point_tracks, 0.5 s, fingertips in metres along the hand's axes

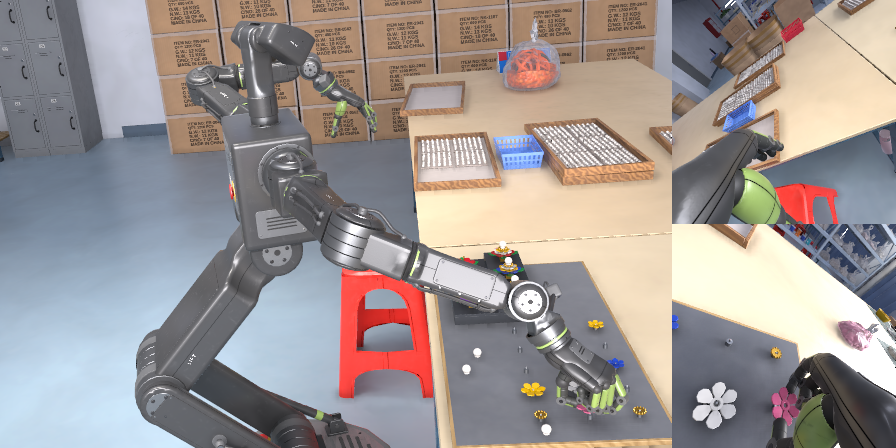R 418 311 1321, 8 93 35, 87 10 -49, 18, tips 17 23 106, 17 68 108, 6 43 69, -10 41 61, -22 40 55. L 50 -264 2282, 9 93 35, -97 16 -17, 96, tips 15 12 123, 21 -106 124, 4 -106 125, -13 -107 122, -28 -104 102. Base. Camera 815, -9 -93 -35
0: (590.8, 347.9, 1.279)
1: (577.2, 409.4, 1.331)
2: (600.7, 414.5, 1.312)
3 thumb: (0.017, 0.023, 0.106)
4 index: (0.017, 0.068, 0.108)
5 middle: (0.006, 0.043, 0.069)
6 ring: (-0.010, 0.041, 0.061)
7 little: (-0.022, 0.040, 0.055)
10: (349.2, 88.3, 2.240)
11: (332.9, 132.9, 2.273)
12: (372.4, 127.3, 2.292)
13 thumb: (0.015, 0.012, 0.123)
14 index: (0.021, -0.106, 0.124)
15 middle: (0.004, -0.106, 0.125)
16 ring: (-0.013, -0.107, 0.122)
17 little: (-0.028, -0.104, 0.102)
base: (0.000, 0.000, 0.000)

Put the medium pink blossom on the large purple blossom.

0: (562.6, 313.6, 1.338)
1: (551.8, 373.6, 1.390)
2: (572.0, 378.4, 1.370)
3 thumb: (0.016, 0.024, 0.105)
4 index: (0.017, 0.066, 0.107)
6 ring: (-0.010, 0.041, 0.062)
7 little: (-0.021, 0.040, 0.055)
10: (349.2, 88.3, 2.240)
11: (332.8, 132.9, 2.273)
12: (372.4, 127.3, 2.292)
